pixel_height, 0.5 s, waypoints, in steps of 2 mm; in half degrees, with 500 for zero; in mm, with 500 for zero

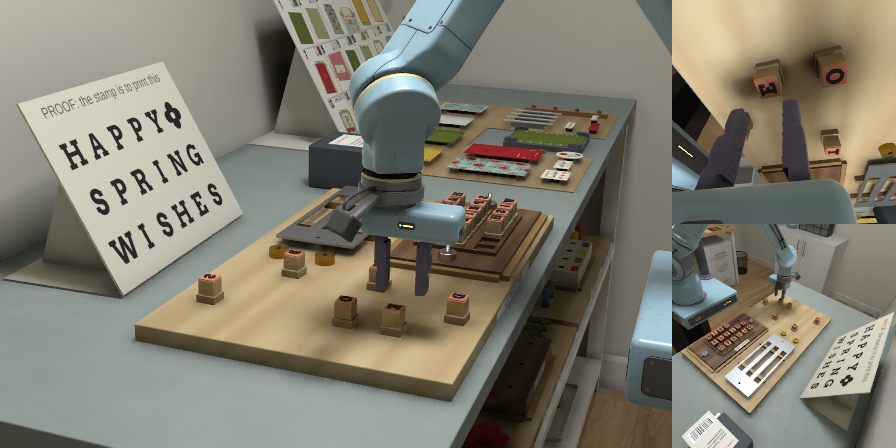R 64 388 1008, 0 100 0, -93 0 36, 32. Camera 1287, 1 31 95, 100 -2 0

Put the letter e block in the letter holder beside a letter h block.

R382285446500500500500
